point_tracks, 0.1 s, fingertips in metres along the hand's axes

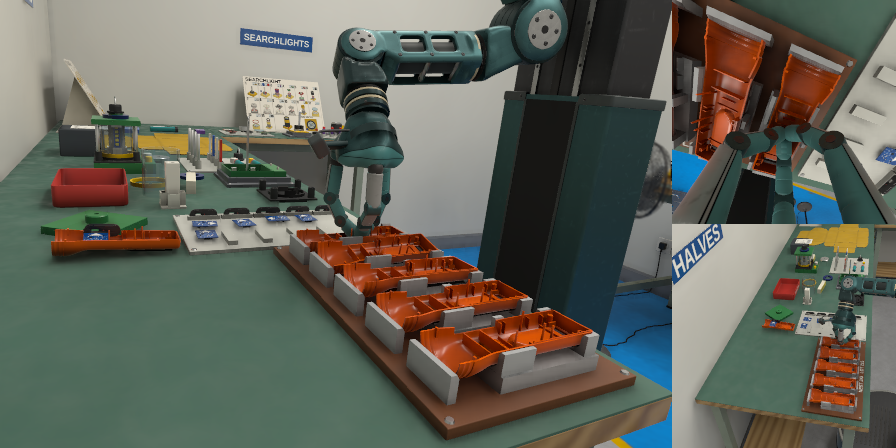R 33 7 671, -7 96 27, -27 -28 92, 0, tips 0 -6 151, 8 4 151, -8 4 150. Base. Camera 225, 8 -96 -27
0: (366.2, 142.6, 0.639)
1: (360.7, 230.2, 0.662)
2: (356.2, 226.1, 0.680)
3 thumb: (0.000, -0.006, 0.151)
4 index: (0.008, 0.004, 0.151)
5 middle: (-0.008, 0.004, 0.150)
base: (0.000, 0.000, 0.000)

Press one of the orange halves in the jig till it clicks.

0: (371.1, 122.2, 0.624)
1: (365.4, 212.6, 0.647)
2: (360.7, 208.9, 0.665)
3 thumb: (0.000, -0.003, 0.149)
4 index: (0.001, 0.000, 0.147)
5 middle: (-0.001, 0.001, 0.147)
